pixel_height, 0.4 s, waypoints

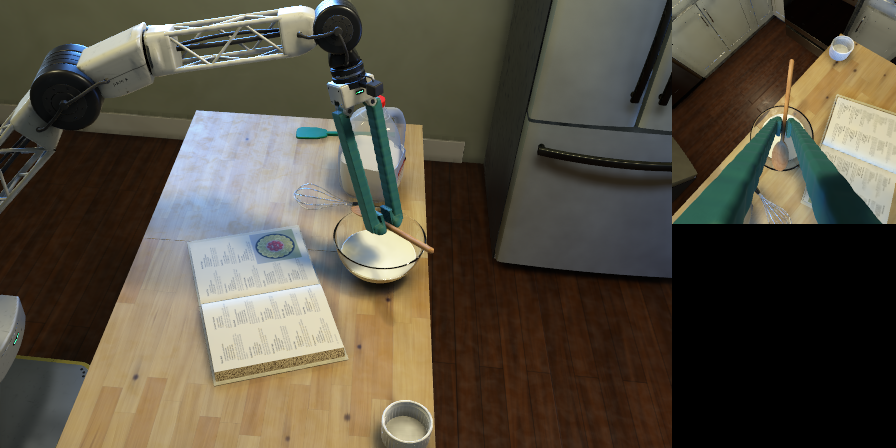R 131 967 1190, 27 94 -21, -85 13 -52, 10. Camera 1128, 2 64 77, 100 -3 0

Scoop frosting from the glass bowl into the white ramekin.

R397227164471501485491
